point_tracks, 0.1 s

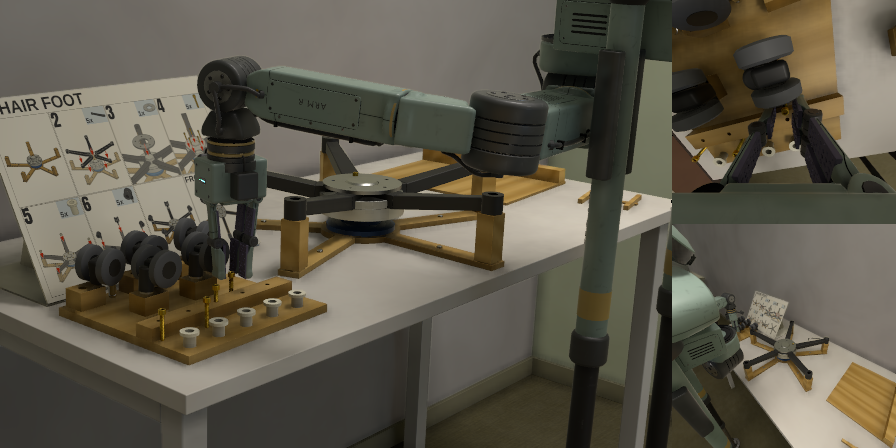R -144 54 1487, -3 96 26, 82 -12 55, 21. Base. Camera 513, 3 -96 -26
0: (229.7, 176.7, 1.456)
1: (215.9, 264.8, 1.476)
2: (242.1, 260.5, 1.498)
base: (0.000, 0.000, 0.000)

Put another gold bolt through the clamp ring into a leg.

0: (229.9, 178.5, 1.456)
1: (216.1, 266.6, 1.476)
2: (242.2, 262.3, 1.499)
